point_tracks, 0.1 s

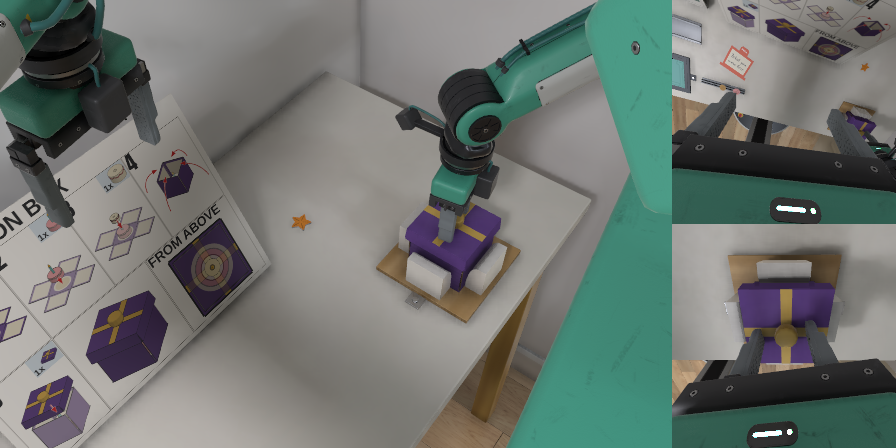R 169 -7 1017, 2 64 77, 47 -68 56, 50. L -214 -50 662, 2 64 77, 51 -67 54, 110. Base. Camera 885, -2 -63 -77
0: (463.5, 158.1, 0.925)
1: (443.9, 234.7, 0.997)
2: (462.3, 201.6, 1.036)
10: (64.1, 64.8, 0.569)
11: (150.0, 127.1, 0.697)
12: (54.5, 215.3, 0.627)
base: (0.000, 0.000, 0.000)

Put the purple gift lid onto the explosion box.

0: (464.2, 158.2, 0.925)
1: (444.6, 235.0, 0.997)
2: (463.1, 201.7, 1.036)
10: (64.1, 64.2, 0.570)
11: (150.0, 126.6, 0.697)
12: (54.6, 214.8, 0.627)
